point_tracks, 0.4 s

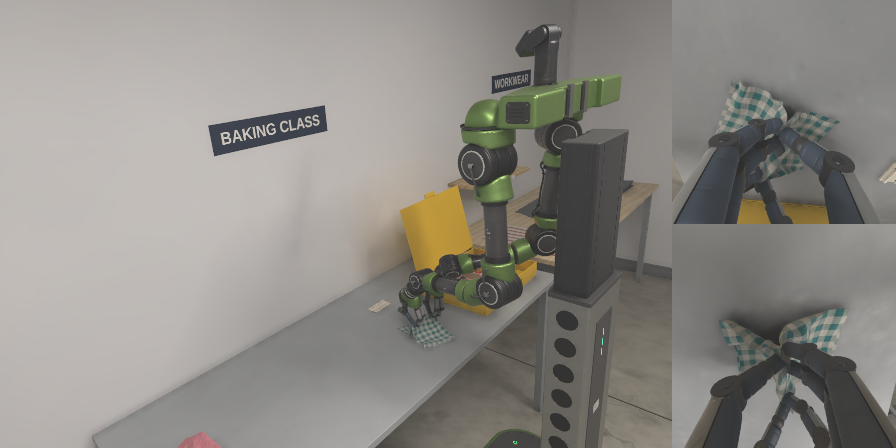R 385 364 1805, -5 97 23, 51 22 -83, 0, tips 0 -5 145, 12 7 146, -12 7 147. L 308 386 1765, 21 88 44, -74 -15 66, 0, tips 0 5 146, 12 -9 146, -12 -7 148. Base. Camera 1040, -10 -94 -32
0: (433.5, 285.3, 1.777)
1: (428.8, 312.2, 1.813)
2: (432.3, 314.2, 1.797)
3: (0.000, -0.005, 0.145)
4: (0.012, 0.007, 0.146)
5: (-0.012, 0.007, 0.147)
10: (409.0, 296.5, 1.713)
11: (411.0, 320.3, 1.772)
12: (415.3, 321.8, 1.759)
13: (0.000, 0.005, 0.146)
14: (0.012, -0.009, 0.146)
15: (-0.012, -0.007, 0.148)
base: (0.000, 0.000, 0.000)

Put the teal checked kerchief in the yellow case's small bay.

0: (433.4, 284.8, 1.777)
1: (428.8, 311.8, 1.813)
2: (432.3, 313.8, 1.797)
3: (0.000, 0.016, 0.132)
4: (0.012, -0.010, 0.137)
5: (-0.012, -0.012, 0.137)
10: (408.8, 296.2, 1.713)
11: (410.8, 320.0, 1.772)
12: (415.1, 321.4, 1.759)
13: (0.000, -0.020, 0.131)
14: (0.012, 0.008, 0.138)
15: (-0.012, 0.015, 0.137)
